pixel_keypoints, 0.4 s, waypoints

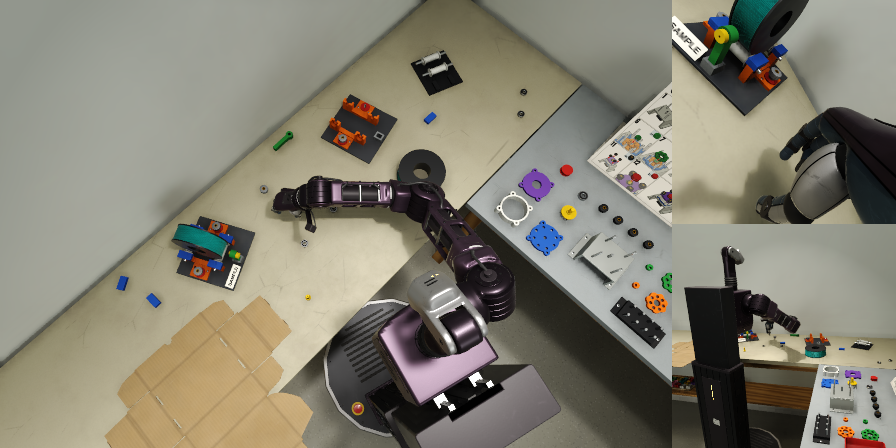R -135 -29 1290, 1 29 96, -98 -20 7, 25, tips 12 14 104, 13 65 105, 5 37 62, -8 34 55, -18 33 50. Base. Camera 1305, -1 -29 -96

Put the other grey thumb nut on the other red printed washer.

R446463498460487498441482499t500500500i500500500m500500500r500501499l500500500 B523479523
